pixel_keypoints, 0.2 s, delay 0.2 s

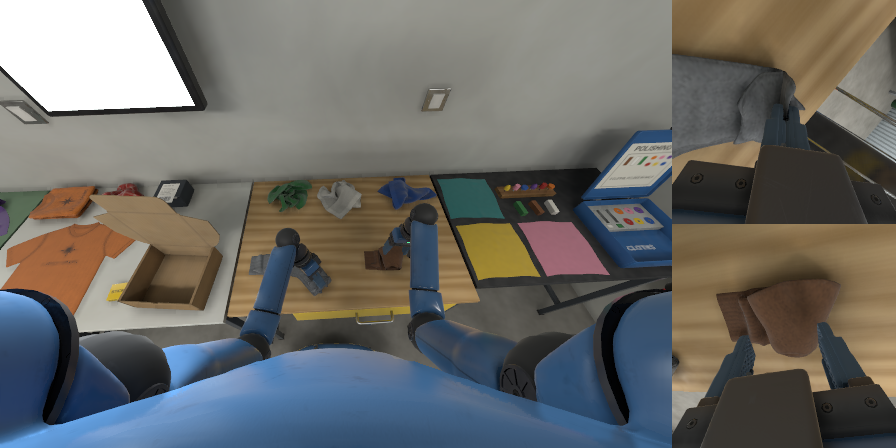R 225 100 851, -17 56 81, 98 5 18, 68. L -57 215 818, 42 74 52, 55 25 -80, 4. Base. Head 0 56. Camera 1642, 0 -56 -83

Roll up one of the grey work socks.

R571513500547537500568538500 L458545553481581515477577528 B500500500
